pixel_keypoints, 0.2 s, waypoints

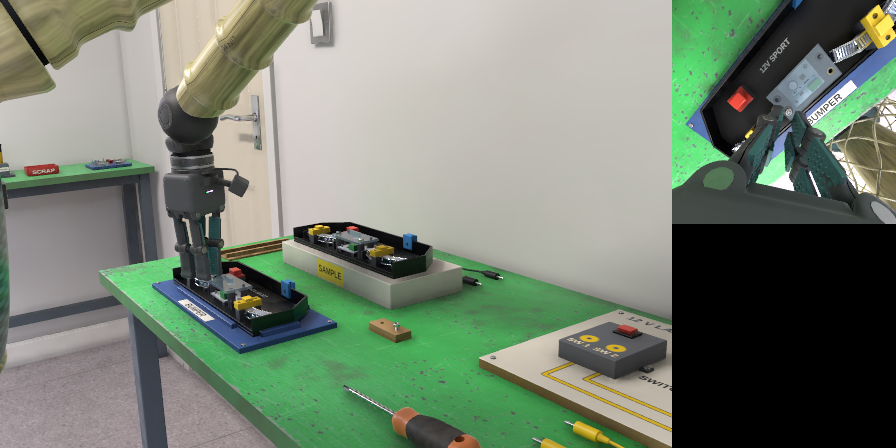R -207 64 1065, 4 97 23, -49 22 -85, 14. Camera 350, -4 -97 -22

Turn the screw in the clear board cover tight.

R358447497371556501357568492
